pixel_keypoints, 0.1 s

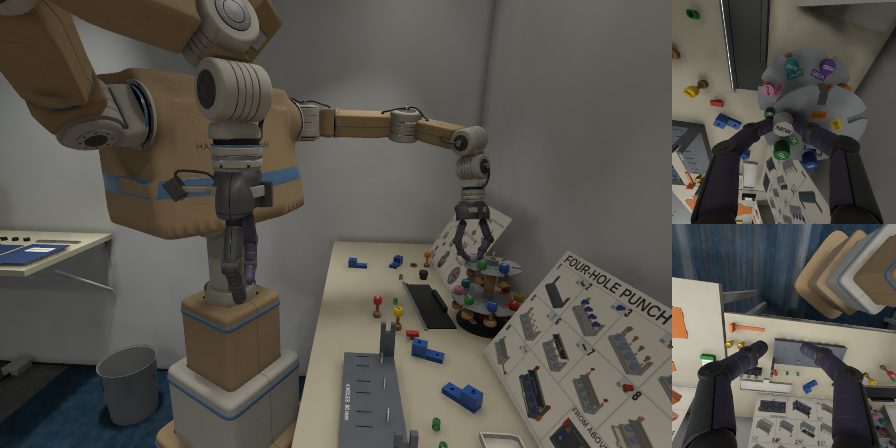R -120 76 463, -1 97 26, -3 -26 97, 38, tips 0 -27 146, 0 27 147. L 369 85 947, 2 100 5, 98 -3 19, 18, tips 0 17 145, 0 -18 146. Base. Camera 1291, 1 -97 -26

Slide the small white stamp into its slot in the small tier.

R403451500403601495413571505i500501500 L635479500639545499632546501t500488495i500518493 B500500500
